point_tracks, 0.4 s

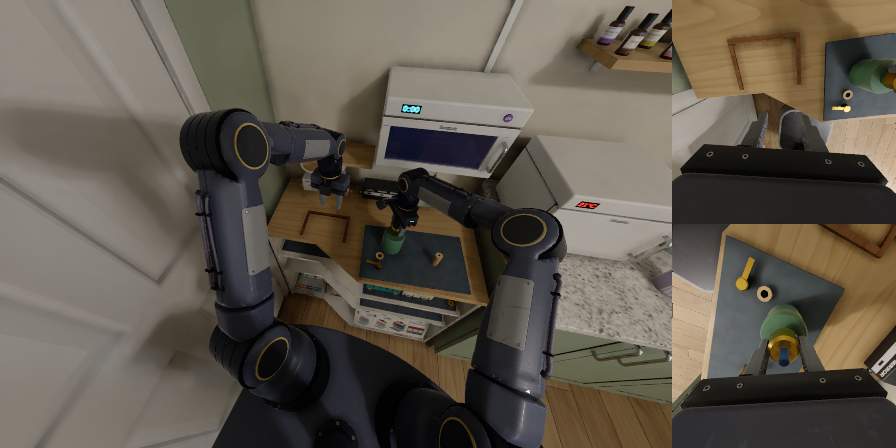R 224 15 821, 0 62 79, -28 -76 59, 41. L -18 -70 757, 0 62 78, 93 29 -23, 46. Base. Camera 787, 0 -62 -79
0: (404.1, 204.8, 0.726)
1: (399.8, 233.6, 0.803)
2: (392.5, 220.9, 0.839)
10: (329.0, 174.3, 0.663)
11: (338.9, 205.0, 0.750)
12: (320.9, 199.8, 0.765)
base: (0.000, 0.000, 0.000)

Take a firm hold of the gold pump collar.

0: (403.8, 206.1, 0.729)
1: (394.7, 230.1, 0.818)
2: (396.9, 226.2, 0.830)
10: (329.1, 174.4, 0.663)
11: (339.0, 205.1, 0.750)
12: (320.9, 199.8, 0.765)
